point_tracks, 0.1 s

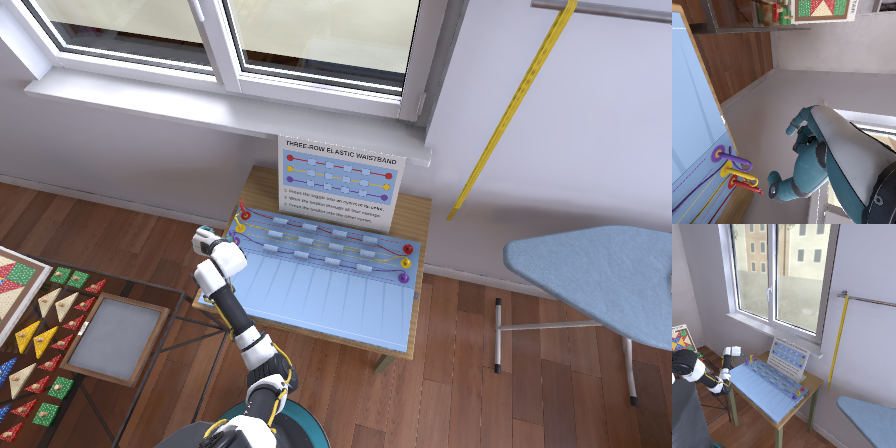R -373 41 1094, 2 -33 95, -100 -1 2, 39, tips 15 9 116, 15 84 116, 7 43 74, -10 40 66, -21 39 60. Base. Camera 1118, -1 -48 -88
0: (200.4, 251.8, 0.980)
1: (224.7, 236.4, 1.093)
2: (205.8, 236.1, 1.094)
3: (0.015, 0.009, 0.116)
4: (0.015, 0.084, 0.116)
5: (0.007, 0.043, 0.074)
6: (-0.010, 0.040, 0.066)
7: (-0.021, 0.039, 0.060)
base: (0.000, 0.000, 0.000)

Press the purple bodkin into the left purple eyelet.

done
